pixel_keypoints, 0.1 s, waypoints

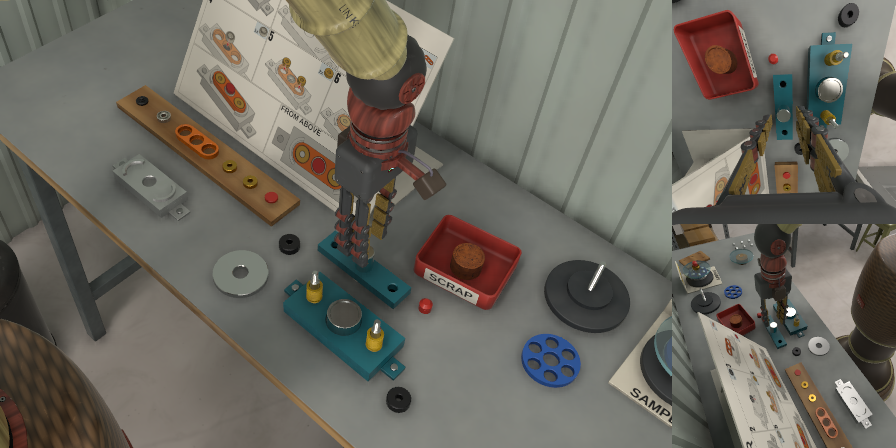R 40 16 1001, -4 63 78, -67 56 -48, 40. Camera 867, 4 -63 -77

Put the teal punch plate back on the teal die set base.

R537428506544502505514540505
